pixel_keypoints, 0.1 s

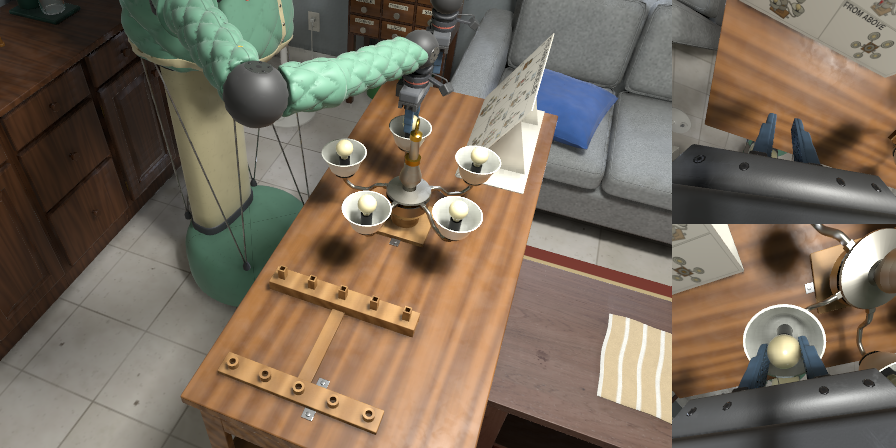R 195 -262 1528, -1 71 71, -41 64 -65, 40. L 295 -460 1722, -1 70 71, -20 70 -69, 23. Camera 1101, 1 -70 -72

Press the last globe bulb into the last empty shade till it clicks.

R578288500578337503569359497 L605206500
